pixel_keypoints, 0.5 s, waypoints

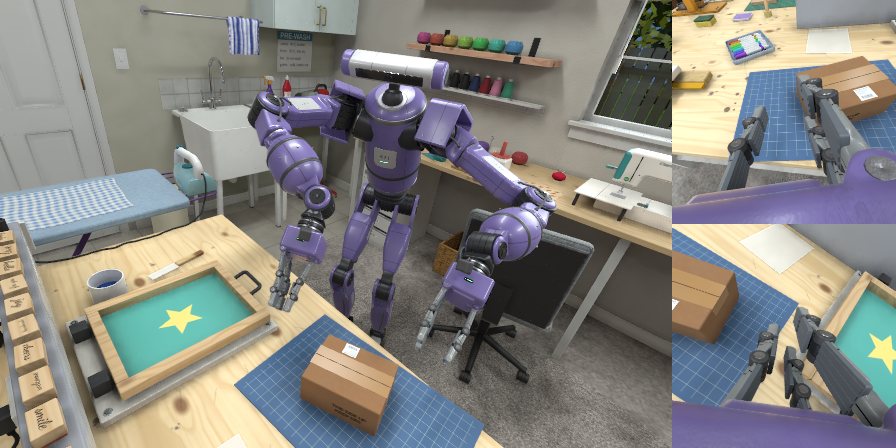R -116 170 761, -31 90 -31, -94 -25 22, 14. L 195 233 668, -56 73 -40, -82 -40 40, 45. Camera 627, 9 -86 -50

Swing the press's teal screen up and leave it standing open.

R463528539450602559433590544 L633583517586637533633676513
